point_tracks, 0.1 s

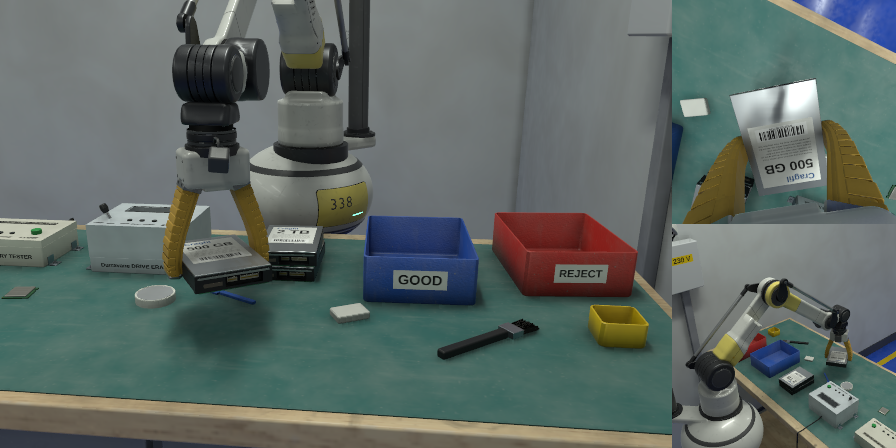R -162 61 845, -1 96 28, -89 12 -45, 98. Camera 1249, 0 -96 -29
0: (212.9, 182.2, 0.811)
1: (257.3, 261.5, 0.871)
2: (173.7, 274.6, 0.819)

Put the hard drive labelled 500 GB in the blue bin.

0: (250.4, 174.3, 0.834)
1: (288.8, 253.2, 0.888)
2: (216.6, 262.5, 0.851)
